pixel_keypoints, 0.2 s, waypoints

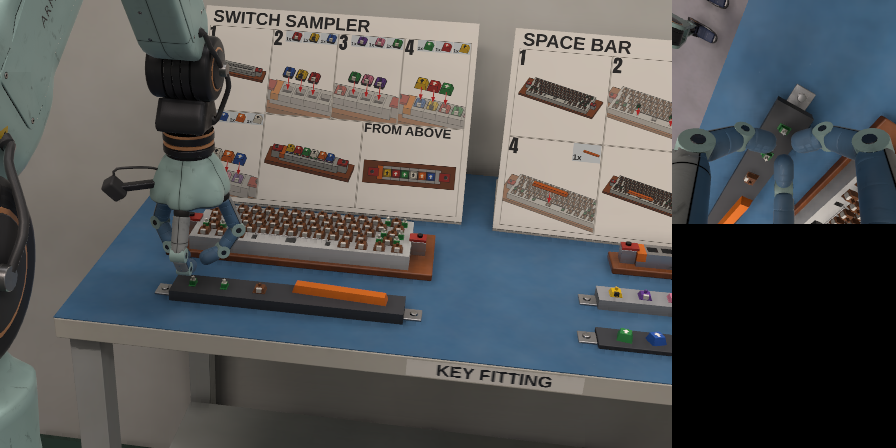R -177 50 1123, -4 90 43, 13 -43 90, 16, tips 0 -16 133, 14 8 133, -14 8 133. Base. Camera 1387, 4 -90 -44

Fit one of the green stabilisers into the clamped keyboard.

R354427500354569502360551499t500500500i499500500m500500499
